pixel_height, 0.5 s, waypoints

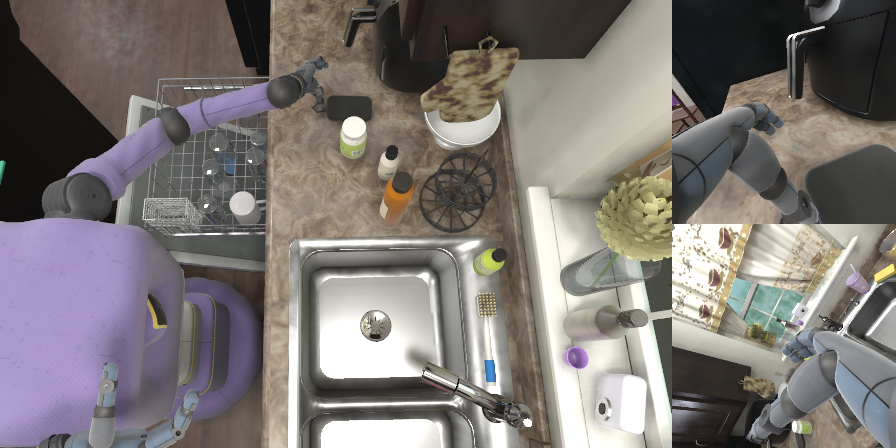R -226 611 -29, 41 -12 90, 86 37 -35, 83, tips 17 -11 104, 26 92 107, 7 92 107. L -36 1149 739, 47 88 8, 2 8 -100, 83, tips 16 18 101, 26 -98 103, 7 -98 103. Camera 1198, 0 96 28, 100 0 0

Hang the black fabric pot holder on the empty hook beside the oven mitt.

R150388587500500500500 L342097055491503519500t500500500i500500500m500501500
